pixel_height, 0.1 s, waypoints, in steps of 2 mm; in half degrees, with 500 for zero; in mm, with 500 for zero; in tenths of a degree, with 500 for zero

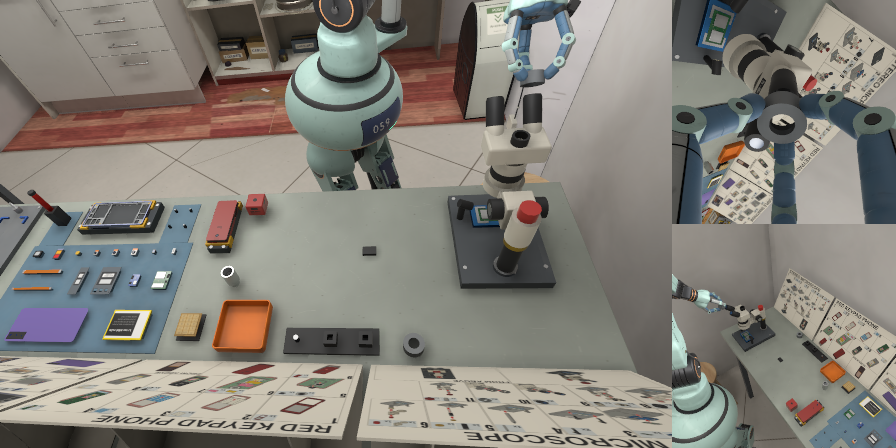R 289 394 596, -4 70 -71, -6 -71 -70, 31, tips 0 -25 146, 20 10 146, -21 12 146. Base. Camera 1514, -10 79 61, 99 13 0

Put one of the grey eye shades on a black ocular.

R532076558501501499485t500509497i488492494m513493495 B499500500
